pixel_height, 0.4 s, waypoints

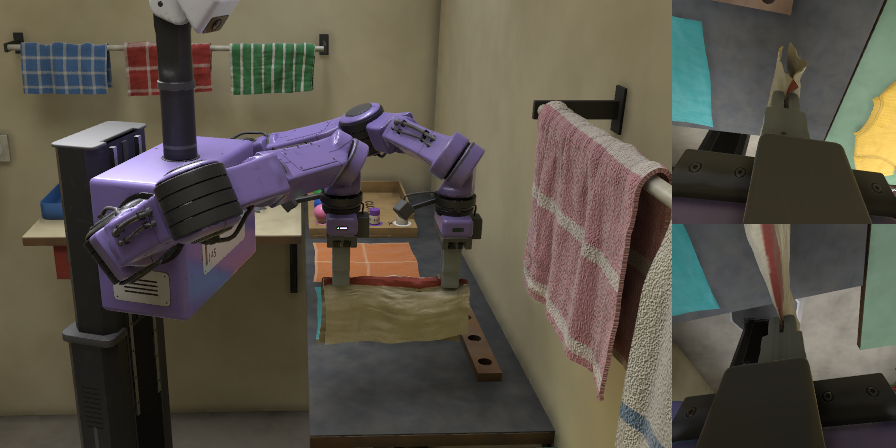R 14 531 1191, 1 100 0, 2 0 -100, 2. L 199 533 1194, 0 100 0, 2 0 -100, 2. Base. Camera 735, 0 34 94, 100 -1 0

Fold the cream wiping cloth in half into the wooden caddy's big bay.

R340269219500500500499 L449271216500500500498 B500500500
